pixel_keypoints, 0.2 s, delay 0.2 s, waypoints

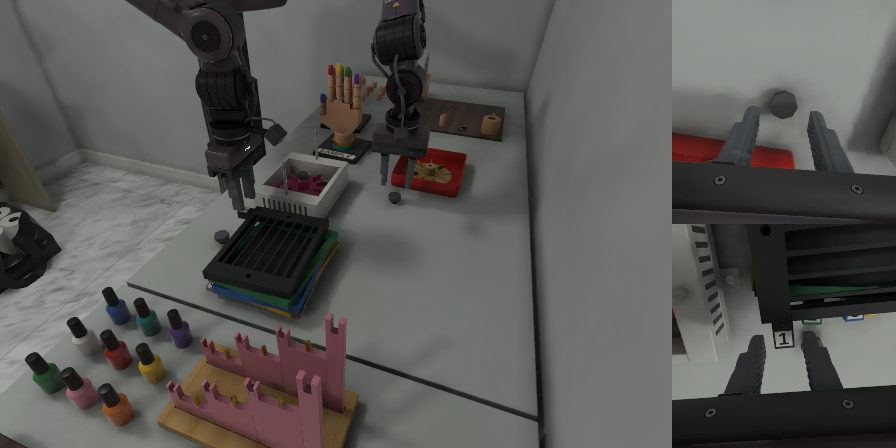R -174 -49 717, 0 79 61, -31 58 -75, 32. L 132 -95 835, 0 79 61, -96 -16 21, 42. Base. Camera 495, 0 -79 -61

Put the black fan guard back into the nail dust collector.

R401396531417468527404491529 L564357500545431500573437500 B500500500
